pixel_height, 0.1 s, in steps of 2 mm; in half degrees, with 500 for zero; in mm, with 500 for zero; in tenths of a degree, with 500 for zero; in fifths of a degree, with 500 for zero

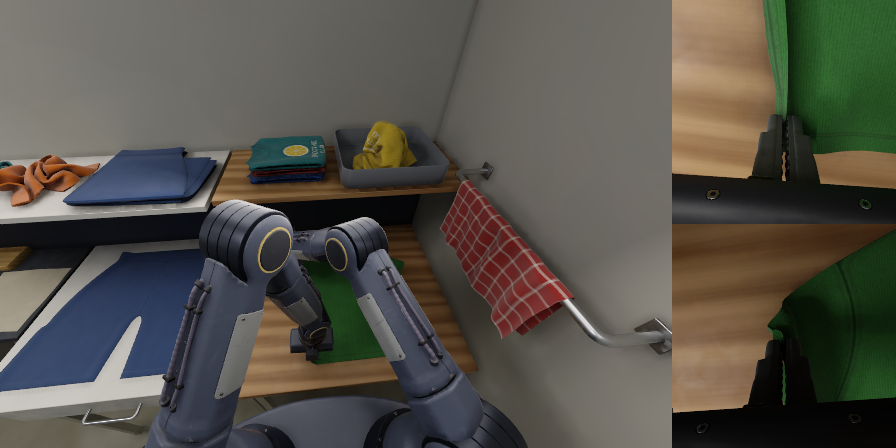R -173 725 543, -13 92 37, 99 11 8, 3. L -72 761 252, -9 100 -1, 99 9 8, 3. Base. Head -5 43. Camera 1552, 0 69 72, 100 0 0

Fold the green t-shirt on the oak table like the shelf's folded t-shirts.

R293260423499500505498 L312351399500500505498 B500500500 E501500
